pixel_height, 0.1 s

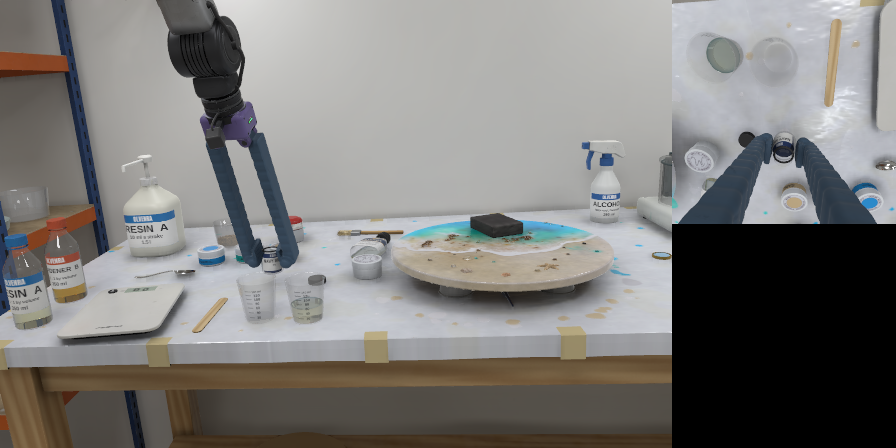R -151 309 1037, 10 92 38, -97 0 26, 41. Camera 382, -2 24 97, 100 7 0

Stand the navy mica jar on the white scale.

R260252076500497500487
